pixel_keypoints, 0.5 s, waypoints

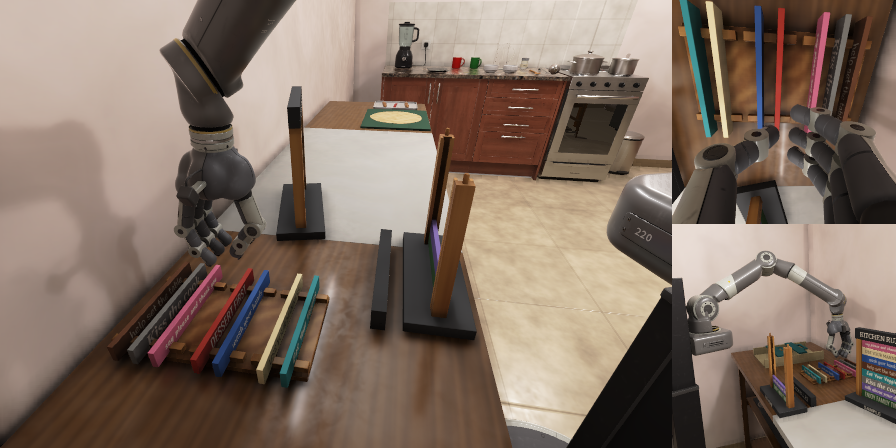R -188 36 590, -5 86 51, -98 -13 11, 11, tips 0 -18 176, 30 16 178, 0 16 178, -30 16 178. Base. Camera 463, 0 -86 -51

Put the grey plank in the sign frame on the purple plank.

R317463489342559490323555491t500499500i500500500m500501500r500501500 B500500500
